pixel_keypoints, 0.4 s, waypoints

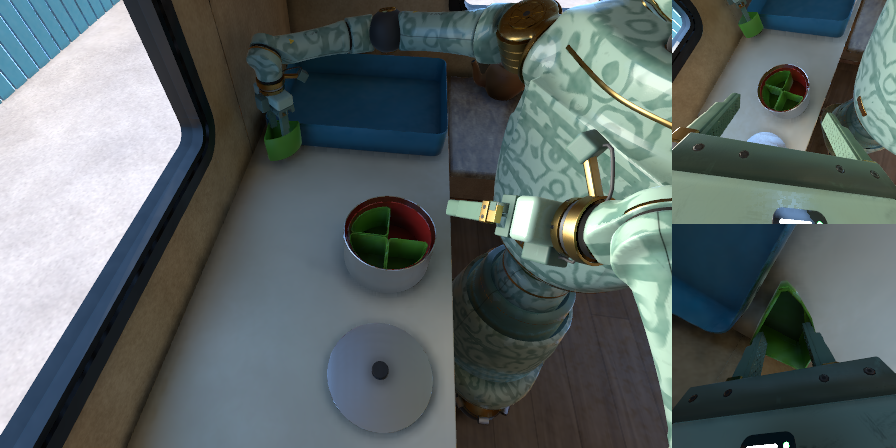R -156 -263 1004, 2 60 80, 64 60 -47, 49. L 213 -12 500, -30 -13 94, 94 15 32, 110. Base. Camera 756, -3 -60 -80

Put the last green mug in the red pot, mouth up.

R438287471436339475454358472 L734503499 B500500500
